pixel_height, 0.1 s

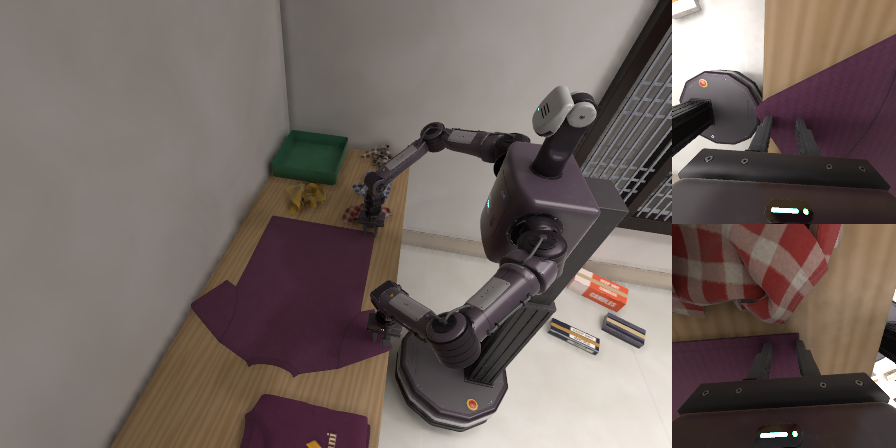R 179 1129 1077, 0 100 0, 98 0 -21, 34. L 182 1126 570, 0 100 0, -98 0 21, 33. Base. Camera 1145, 2 70 71, 100 -2 0

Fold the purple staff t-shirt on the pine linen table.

R369233012500500500497 L380338017 B500500500
